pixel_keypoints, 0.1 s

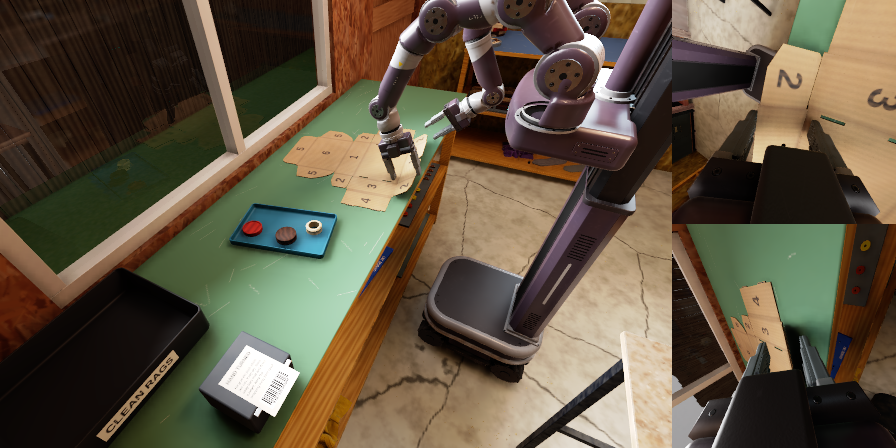R 351 -342 1212, -67 33 66, 66 68 32, 44. L 222 -164 1065, 40 78 48, -85 12 52, 73. Base. Camera 648, -4 -73 -68

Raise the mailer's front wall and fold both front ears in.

R620335511586352510596372510 L553375505556428500580418503 B500500500
